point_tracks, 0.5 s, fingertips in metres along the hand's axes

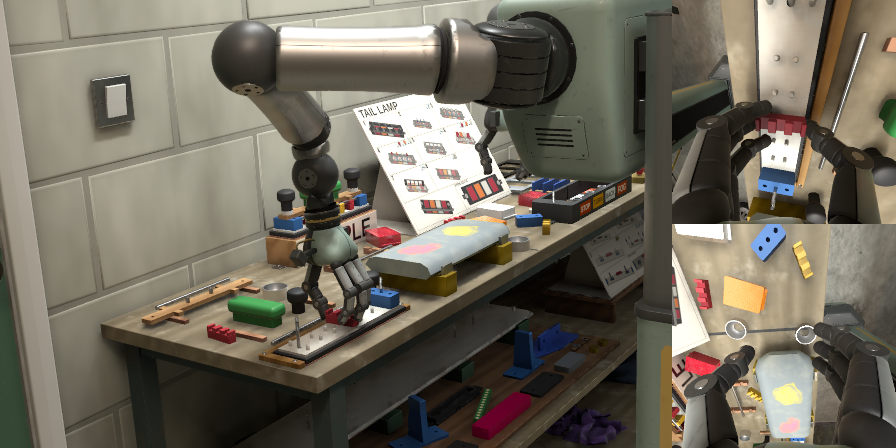R 365 -118 2093, 6 97 25, 80 11 -59, 68, tips 0 -44 145, 23 42 146, 0 42 147, -23 42 147. L 5 145 1638, 17 97 19, -78 1 63, 53, tips 0 32 145, 23 -22 145, 0 -38 147, -23 -22 145. Base. Camera 585, -6 -97 -25
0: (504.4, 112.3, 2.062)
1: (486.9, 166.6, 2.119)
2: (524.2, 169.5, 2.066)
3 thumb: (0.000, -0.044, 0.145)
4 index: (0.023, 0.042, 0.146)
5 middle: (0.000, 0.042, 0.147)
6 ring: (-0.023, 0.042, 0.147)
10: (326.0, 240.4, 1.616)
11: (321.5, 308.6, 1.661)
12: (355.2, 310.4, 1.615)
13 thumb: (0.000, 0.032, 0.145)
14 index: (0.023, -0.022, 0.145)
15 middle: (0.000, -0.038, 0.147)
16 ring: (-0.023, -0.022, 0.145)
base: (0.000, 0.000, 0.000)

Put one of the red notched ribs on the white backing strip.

0: (504.4, 112.3, 2.062)
1: (487.0, 166.5, 2.119)
2: (524.2, 169.5, 2.066)
4 index: (0.023, 0.041, 0.146)
10: (326.2, 242.1, 1.616)
11: (324.8, 310.4, 1.657)
12: (351.8, 311.9, 1.621)
13 thumb: (0.000, 0.022, 0.143)
14 index: (0.023, -0.023, 0.145)
15 middle: (0.000, -0.021, 0.144)
